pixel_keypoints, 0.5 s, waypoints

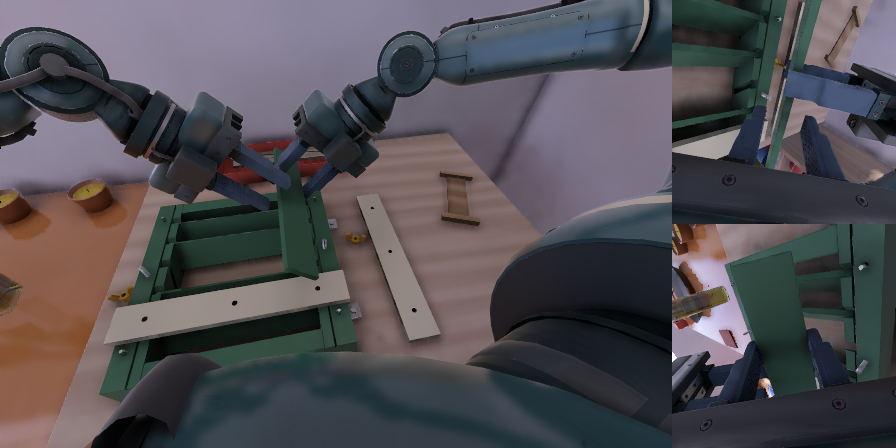R -65 -60 406, -70 57 44, 69 37 62, 45. L -86 -44 362, 70 38 61, 69 -58 -43, 36. Base. Head -28 48. Camera 398, 0 -67 -74

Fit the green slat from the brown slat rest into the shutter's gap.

R513349499440424507470450492 L357389535451453551442467507 B500500500 E500499
